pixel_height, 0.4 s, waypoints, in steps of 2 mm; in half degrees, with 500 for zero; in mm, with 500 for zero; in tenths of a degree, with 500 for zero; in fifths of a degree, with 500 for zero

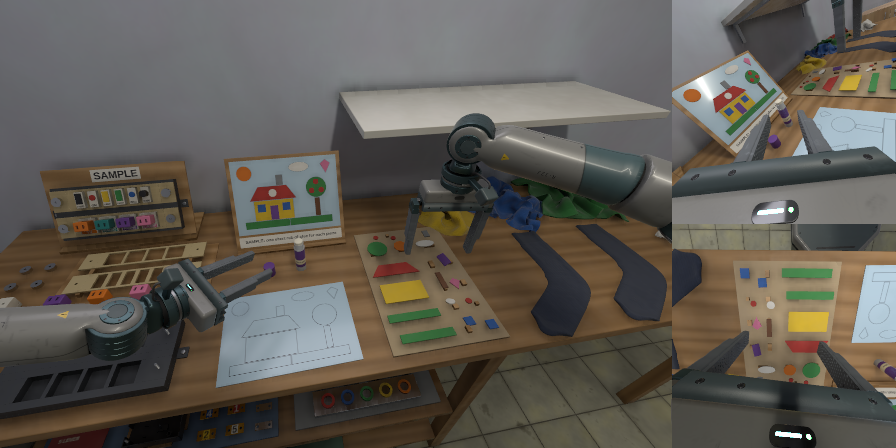R 234 462 484, 0 100 0, -100 0 -3, 128. L -171 470 431, 59 30 75, 73 21 -65, 50. Base. Head -12 39. Camera 1407, 0 63 78, 100 0 0

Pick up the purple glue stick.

R437246472 L286264448475446486500 B500500500
